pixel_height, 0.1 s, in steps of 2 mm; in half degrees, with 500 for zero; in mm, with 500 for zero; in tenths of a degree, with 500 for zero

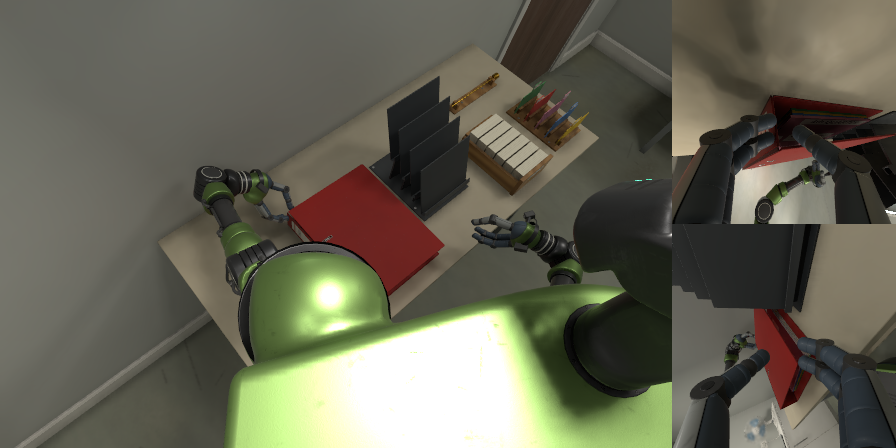R 443 1031 542, -82 42 39, 38 91 -18, 30, tips 0 -24 146, 12 23 147, -12 23 147. L -84 1082 608, 65 73 -20, 49 -21 85, 18, tips 0 18 146, 12 -17 147, -12 -17 147. Base. Camera 1922, 5 88 47, 100 -5 0

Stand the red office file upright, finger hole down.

R478227445500500500499t500500500i500500500m500500500 L284214416500500500499t500500500i500500500m500502500 B500500500
